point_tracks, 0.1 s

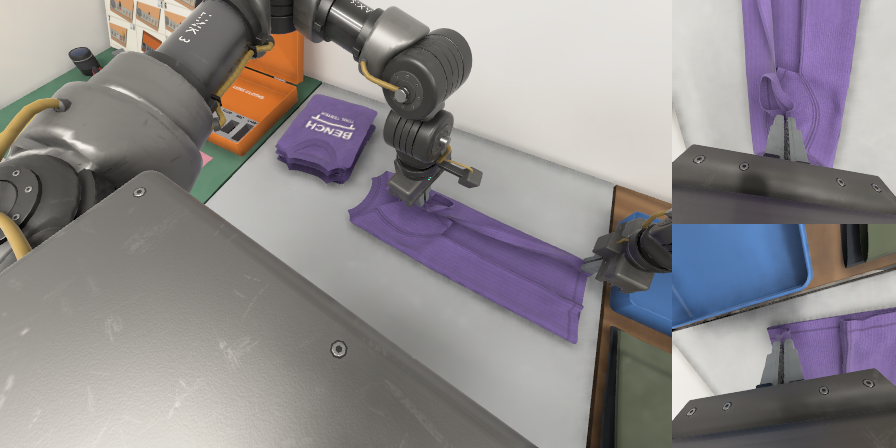R 494 80 571, 13 29 95, -53 83 -18, 4. L 172 -53 597, 28 38 88, -69 72 -9, 4. Base. Camera 576, 0 -52 -86
0: (643.6, 251.5, 0.458)
1: (592.6, 259.0, 0.573)
2: (588.1, 269.4, 0.569)
10: (418.4, 163.8, 0.491)
11: (416.2, 200.9, 0.596)
12: (424.0, 192.6, 0.598)
base: (0.000, 0.000, 0.000)

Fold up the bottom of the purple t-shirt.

0: (643.4, 251.8, 0.458)
1: (592.2, 259.9, 0.573)
2: (588.3, 268.7, 0.570)
10: (418.1, 165.3, 0.491)
11: (415.5, 202.3, 0.596)
12: (423.9, 193.3, 0.598)
